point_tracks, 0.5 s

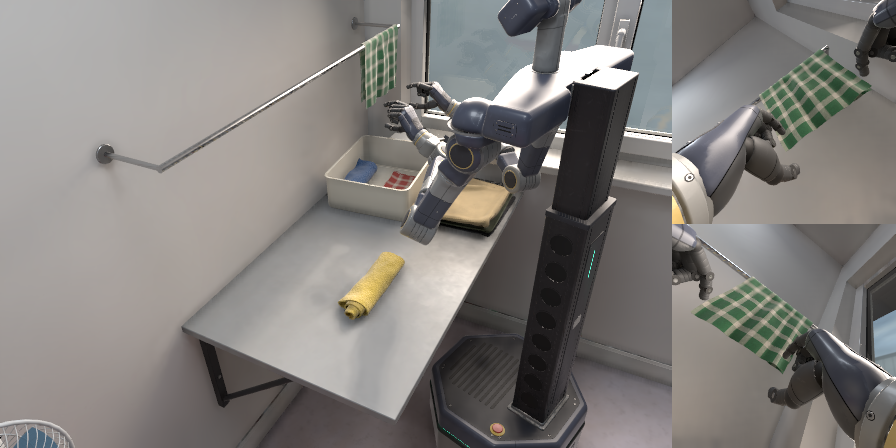R 268 -456 1909, -91 -7 41, -21 -78 -59, 34, tips 15 13 124, 15 81 125, 6 43 74, -10 40 66, -22 39 60. L 172 -359 1776, -77 -21 61, 9 90 42, 34, tips 15 -13 124, 15 -81 125, 6 -43 74, -10 -40 66, -21 -39 60. Base. Camera 1808, -7 -83 -56
0: (443.8, 93.7, 1.859)
1: (411.3, 101.7, 1.925)
2: (409.3, 87.7, 1.892)
3: (0.015, 0.013, 0.124)
4: (0.015, 0.081, 0.125)
5: (0.006, 0.043, 0.074)
6: (-0.010, 0.040, 0.066)
7: (-0.022, 0.039, 0.060)
10: (418.2, 117.5, 1.703)
11: (387.4, 122.4, 1.787)
12: (386.6, 106.2, 1.765)
13: (0.015, -0.013, 0.124)
14: (0.015, -0.081, 0.125)
15: (0.006, -0.043, 0.074)
16: (-0.010, -0.040, 0.066)
17: (-0.021, -0.039, 0.060)
base: (0.000, 0.000, 0.000)

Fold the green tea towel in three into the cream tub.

0: (444.5, 94.0, 1.862)
1: (410.3, 92.7, 1.911)
2: (412.4, 78.8, 1.871)
3: (0.015, 0.012, 0.124)
10: (419.0, 117.9, 1.706)
11: (386.1, 112.9, 1.774)
12: (389.9, 96.7, 1.744)
13: (0.015, -0.012, 0.124)
14: (0.015, -0.082, 0.125)
